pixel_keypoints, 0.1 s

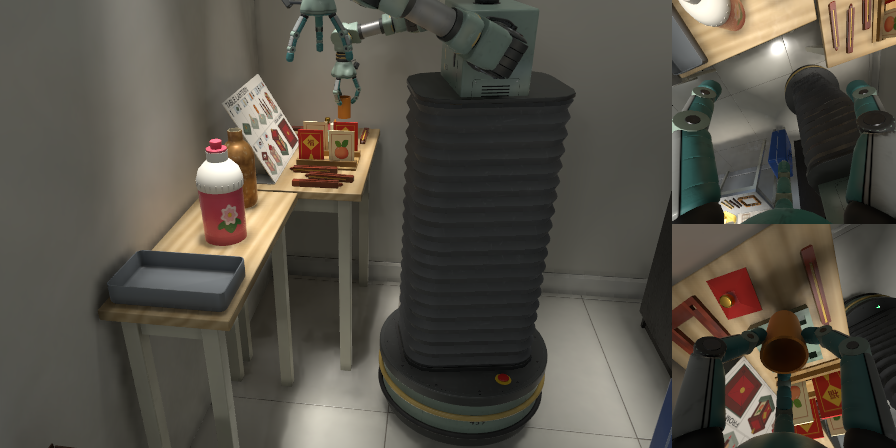R 31 -476 2220, 1 89 45, 46 40 -80, 45, tips 0 -30 146, 27 15 146, -26 15 146. L -40 -425 1429, 2 89 45, -2 -45 89, 142, tips 0 82 147, 71 -41 147, -71 -41 147. Base. Camera 1465, -2 -89 -45

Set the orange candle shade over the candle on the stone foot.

R499256470494304465505306475t500515495i481490492m518489492 L481167500 B500500500
